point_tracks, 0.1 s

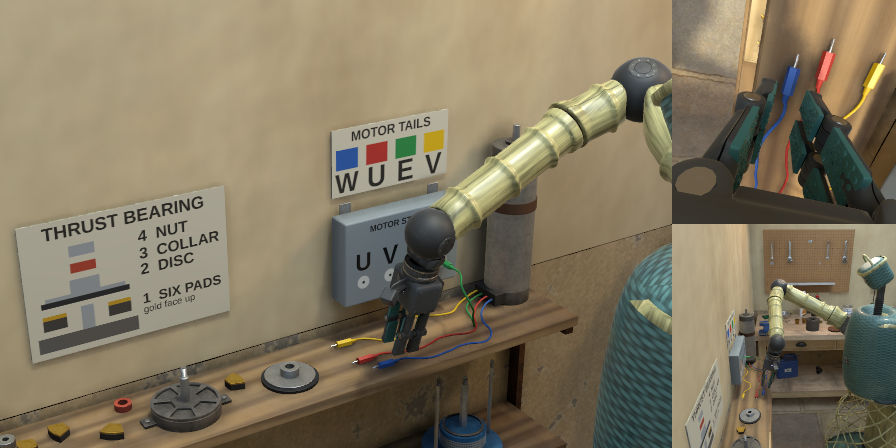R 118 205 1957, -18 82 55, -45 -56 69, 24. Camera 1014, 0 -92 -39
0: (415.0, 284.6, 1.891)
1: (406.7, 345.0, 1.942)
2: (394.5, 329.2, 1.972)

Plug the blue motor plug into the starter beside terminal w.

0: (409.8, 285.9, 1.921)
1: (406.1, 348.8, 1.959)
2: (394.1, 336.4, 1.991)
